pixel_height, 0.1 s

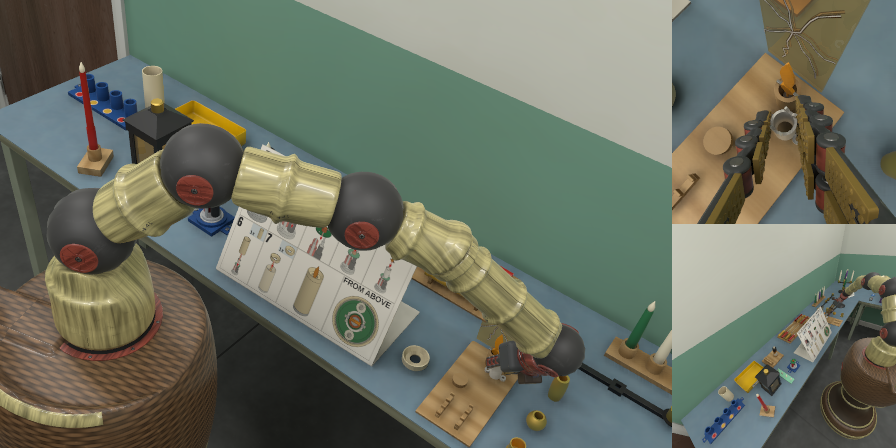R 430 1120 906, -4 83 56, 100 -1 8, 22. Base. Camera 1183, 6 66 75, 100 -9 0

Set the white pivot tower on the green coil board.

R493359080499492494495 B500500500
